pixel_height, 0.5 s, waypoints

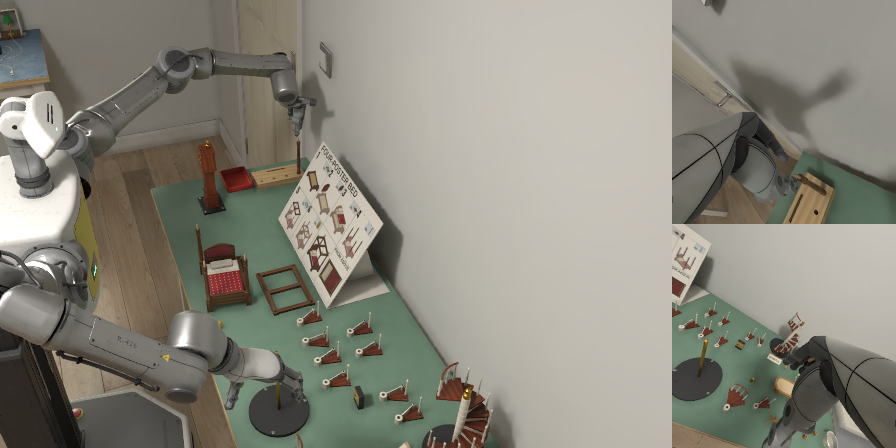R -111 1065 793, 0 100 0, 97 0 25, 104, tips 9 -10 133, 25 112 135, 7 113 135, -11 113 131. L -90 1175 1926, 0 100 0, -17 0 -98, 12, tips 15 -30 135, 16 -71 135, 7 -47 80, -11 -43 71. Base. Camera 1376, 2 63 77, 100 -3 0

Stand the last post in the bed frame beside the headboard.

R261393311500500500500 L297140155501500500501t500500500i500499500m500500499r500500499 B500500500
